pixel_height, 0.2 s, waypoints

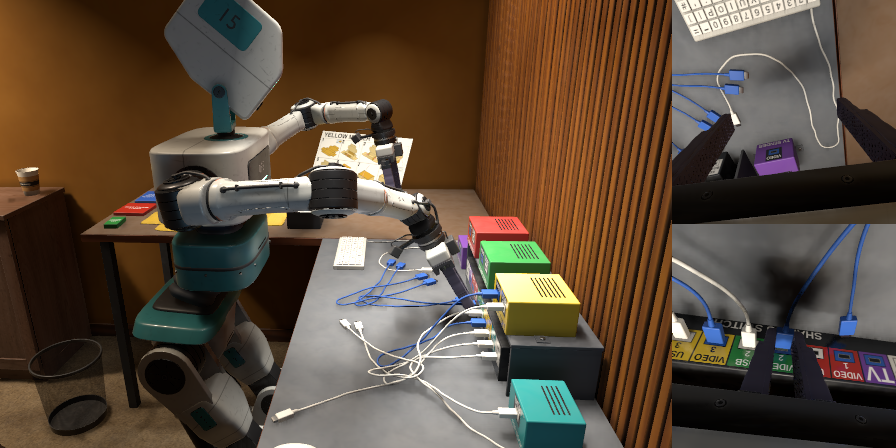R 297 583 1102, 51 86 -4, 9 -1 100, 20. L 173 452 1517, 20 98 -4, 19 0 98, 128. Base. Camera 634, -1 33 94, 100 2 0

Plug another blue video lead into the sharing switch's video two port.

R470298053500500498480 L395196182 B500500500
